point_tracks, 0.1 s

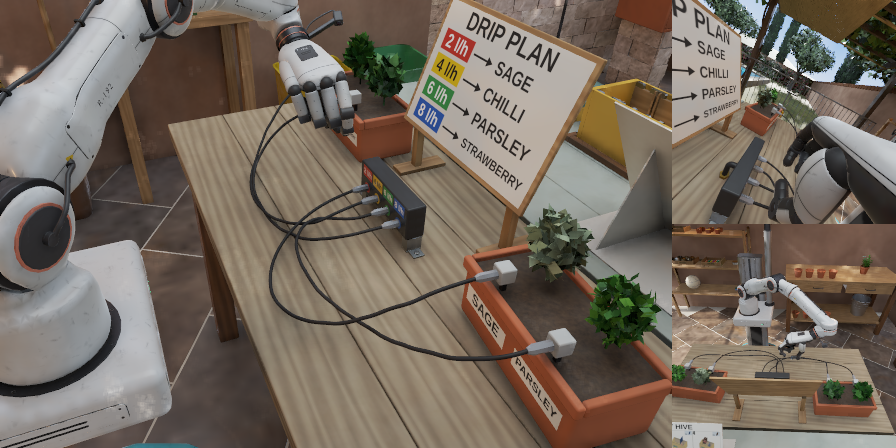R 11 -171 1096, 27 89 36, 29 28 -91, 12, tips 24 43 155, 25 91 157, 9 62 105, -14 57 94, -30 55 85. Base. Camera 683, 0 -81 -59
0: (323.4, 73.2, 1.053)
1: (338.3, 133.3, 1.110)
2: (343.3, 135.6, 1.081)
3: (0.024, 0.043, 0.155)
4: (0.025, 0.091, 0.157)
5: (0.009, 0.062, 0.105)
6: (-0.014, 0.057, 0.094)
7: (-0.030, 0.055, 0.085)
base: (0.000, 0.000, 0.000)

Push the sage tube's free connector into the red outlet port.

0: (309.8, 52.1, 1.026)
1: (323.9, 113.3, 1.094)
2: (329.5, 116.9, 1.061)
3: (0.024, 0.037, 0.155)
4: (0.024, 0.096, 0.157)
5: (0.009, 0.062, 0.106)
